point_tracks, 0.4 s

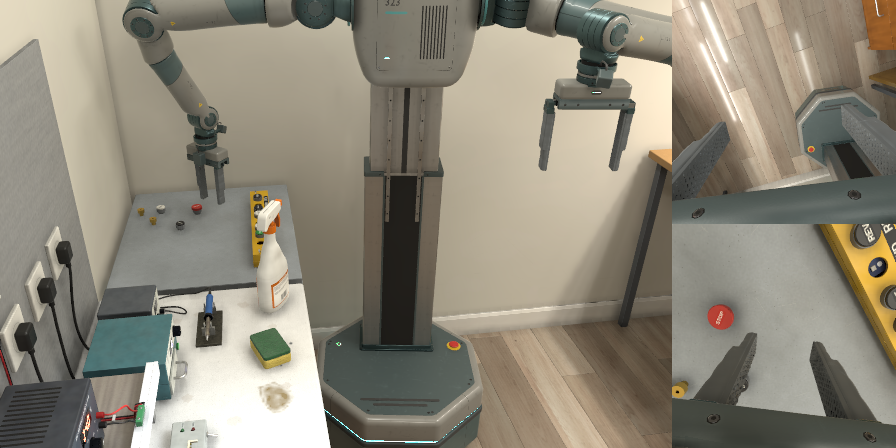R -381 -83 1970, 1 88 47, 83 25 -50, 61. L 483 -121 1272, 1 88 48, -100 -1 4, 128. Base. Camera 948, -1 -88 -48
0: (207.2, 160.0, 1.913)
1: (202.0, 193.1, 1.991)
2: (221.2, 199.2, 1.950)
10: (588.5, 104.0, 1.214)
11: (540.1, 162.1, 1.274)
12: (615.4, 162.5, 1.269)
base: (0.000, 0.000, 0.000)

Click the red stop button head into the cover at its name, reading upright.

0: (189.8, 157.4, 1.967)
1: (188.5, 188.3, 2.052)
2: (200.4, 196.9, 1.996)
10: (588.4, 104.0, 1.214)
11: (540.0, 162.1, 1.275)
12: (615.3, 162.5, 1.269)
